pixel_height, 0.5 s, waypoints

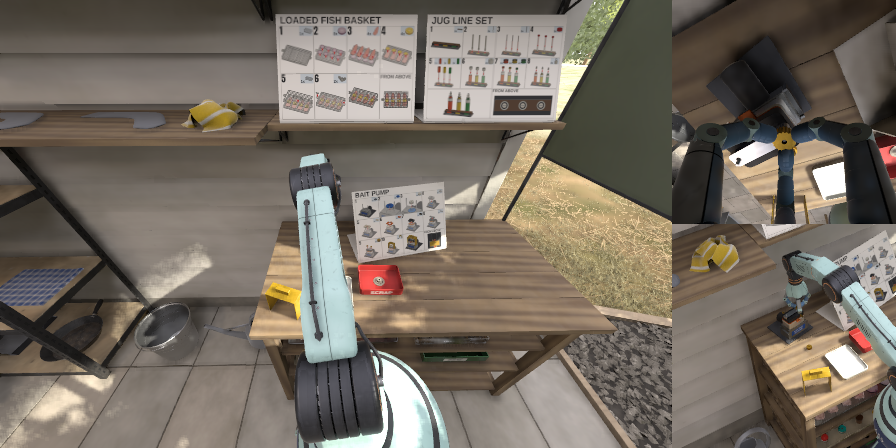R -60 595 786, 0 100 0, 63 0 -78, 19, tips 0 -17 132, 16 8 132, -14 10 132. Base. Head -90 38. Camera 718, 0 61 79, 100 0 0

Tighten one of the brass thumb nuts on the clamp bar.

R322221123500522500485t500514490i476497483m514478482 B500500500
